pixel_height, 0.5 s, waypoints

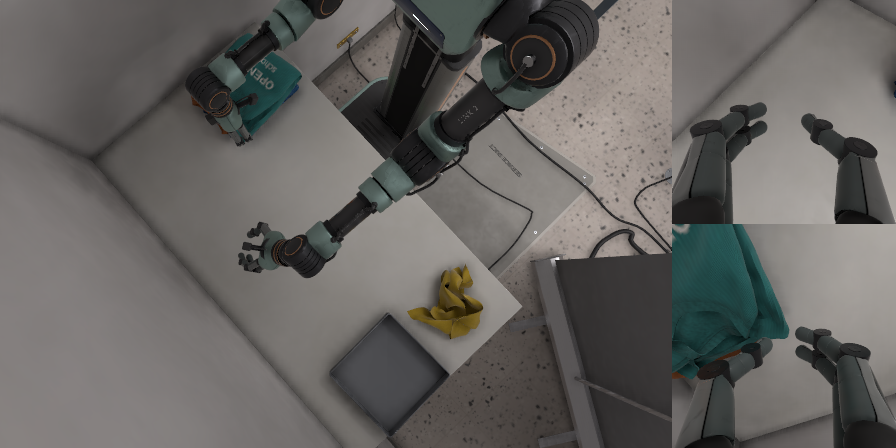R -244 1193 370, 9 99 -6, 46 -10 -88, 25, tips 0 -21 145, 12 20 146, -12 20 146. L -210 1168 67, -63 77 13, 21 0 98, 38, tips 0 28 146, 12 -27 146, -12 -27 147. Base. Camera 1322, 0 99 10, 100 0 0

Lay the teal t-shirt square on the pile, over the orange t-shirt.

R218108159512496507500t500499500i500500500m500500500 L248245154500500500501t500500500i500500500m500500500 B500500500
